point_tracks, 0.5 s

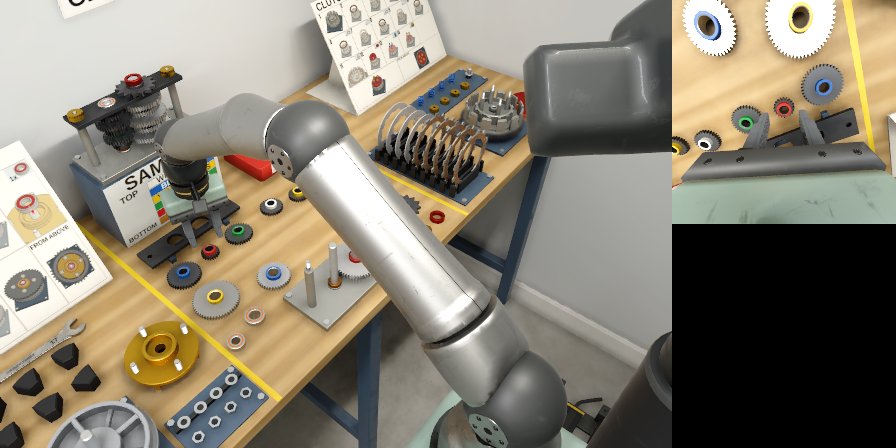R -256 22 1081, 4 72 69, -88 36 -32, 42. Base. Camera 816, -3 -72 -70
0: (190.9, 187.7, 0.998)
1: (219.4, 228.6, 1.091)
2: (189.3, 240.2, 1.071)
base: (0.000, 0.000, 0.000)

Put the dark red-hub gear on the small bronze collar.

0: (191.8, 190.6, 1.003)
1: (219.9, 231.1, 1.097)
2: (189.9, 242.6, 1.077)
